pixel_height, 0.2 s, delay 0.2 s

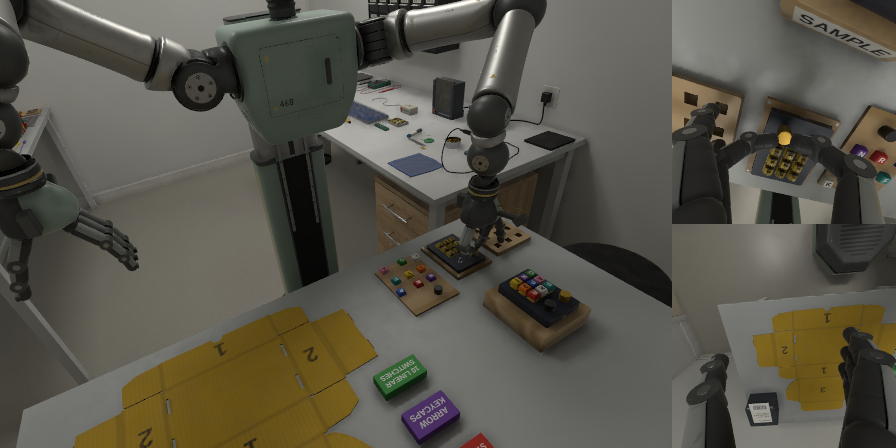R -430 341 428, 0 100 0, 89 0 46, 126, tips 0 -75 145, 23 74 147, 0 74 147, -23 74 147. L 261 567 674, 0 100 0, -73 0 -68, 11, tips 0 16 129, 23 -78 145, 0 -13 131, -23 -78 145. Base. Camera 603, -6 56 82, 99 10 0

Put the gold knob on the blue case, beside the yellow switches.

R077270263500500500500 L474248038500500500501t500501500i500500500m500499500r500500500
